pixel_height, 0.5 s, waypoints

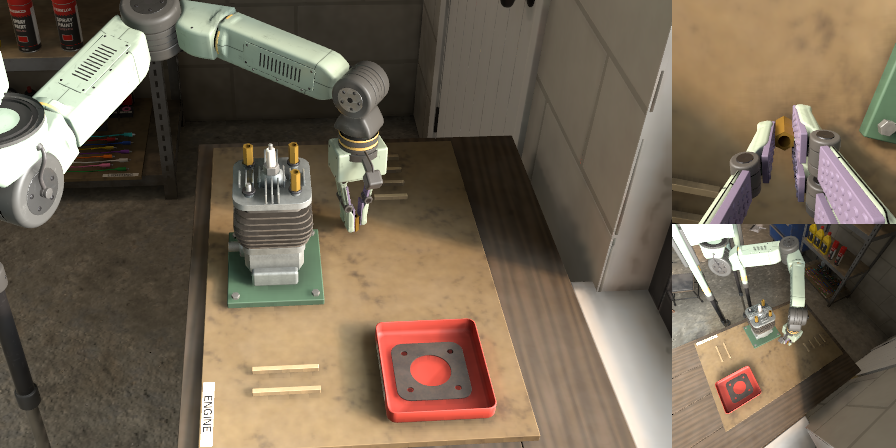R 49 962 1176, -1 100 0, -95 -1 -31, 13. Base. Camera 1005, 1 64 77, 100 -2 0

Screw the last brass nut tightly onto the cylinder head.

R356156164500433499488 B500500500
